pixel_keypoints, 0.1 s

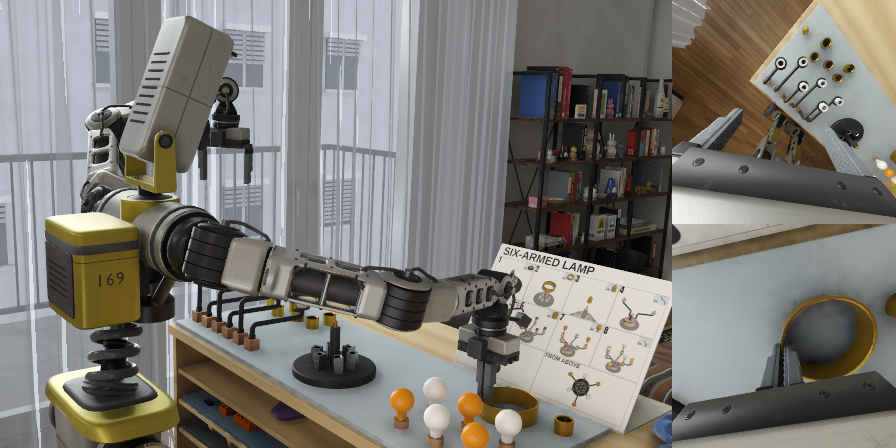R 288 323 1418, -3 98 18, 67 15 -73, 3. L -271 -115 1790, -3 98 18, 93 9 -34, 110. Base. Camera 613, 3 -98 -18

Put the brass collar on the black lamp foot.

R651645498643731497651735500 B500500500
